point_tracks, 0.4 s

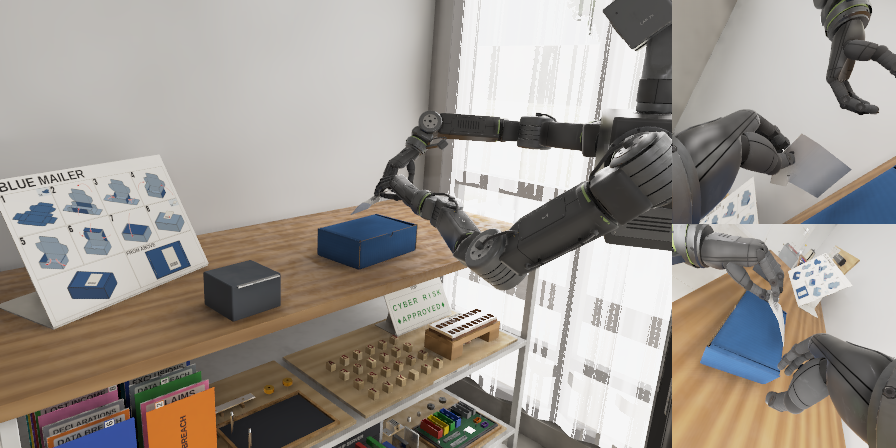R 187 -104 1595, -2 96 27, -89 11 -44, 32, tips 13 17 104, 18 62 105, 3 62 105, -10 63 102, -23 64 92. L 122 -81 1464, -71 22 67, 29 96 0, 0, tips 13 -37 104, 18 -45 104, 3 -45 104, -10 -40 101, -23 -43 92. Base. Camera 487, 2 -96 -27
0: (402.0, 145.3, 1.563)
1: (407.4, 186.2, 1.607)
2: (392.2, 187.6, 1.584)
3: (0.013, 0.017, 0.104)
4: (0.018, 0.062, 0.105)
5: (0.003, 0.062, 0.105)
6: (-0.010, 0.063, 0.102)
7: (-0.023, 0.064, 0.092)
10: (418.0, 180.1, 1.384)
11: (382.2, 196.0, 1.464)
12: (380.0, 188.7, 1.464)
13: (0.013, -0.037, 0.104)
14: (0.018, -0.045, 0.104)
15: (0.003, -0.045, 0.104)
16: (-0.010, -0.040, 0.101)
17: (-0.023, -0.043, 0.092)
base: (0.000, 0.000, 0.000)

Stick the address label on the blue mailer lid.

0: (397.9, 146.1, 1.549)
1: (403.4, 187.4, 1.593)
2: (388.0, 188.8, 1.570)
7: (-0.023, 0.065, 0.092)
10: (420.7, 195.7, 1.388)
11: (384.5, 210.7, 1.467)
12: (382.3, 203.5, 1.467)
13: (0.014, -0.046, 0.100)
14: (0.017, -0.037, 0.101)
15: (0.003, -0.042, 0.103)
